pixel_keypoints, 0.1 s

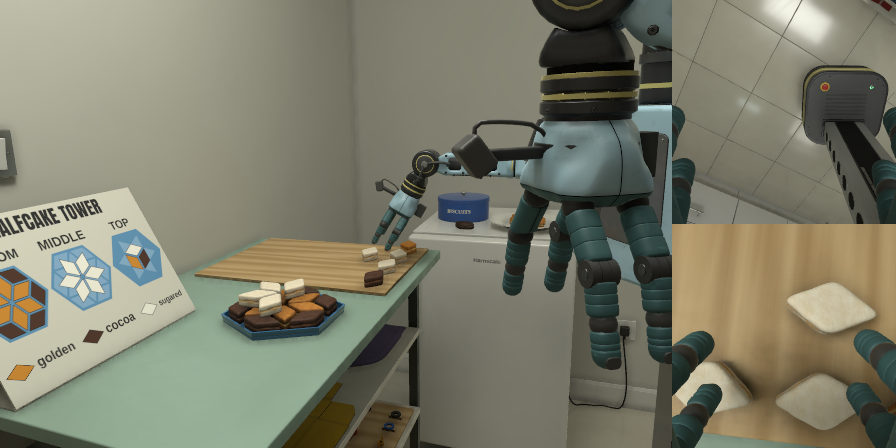R 130 36 1417, -43 84 32, 28 -21 94, 81, tips 19 -49 131, 19 49 132, -19 49 131, -19 -49 131. L 174 59 395, 4 98 21, -12 -20 97, 112, tips 19 66 131, 19 -66 131, -19 -66 131, -19 66 131. Base. Camera 419, -4 -98 -21

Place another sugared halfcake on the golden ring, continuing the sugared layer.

R576464520551529518558514521t500500500i500500500m500500500r500500500 L746371500 B500500500
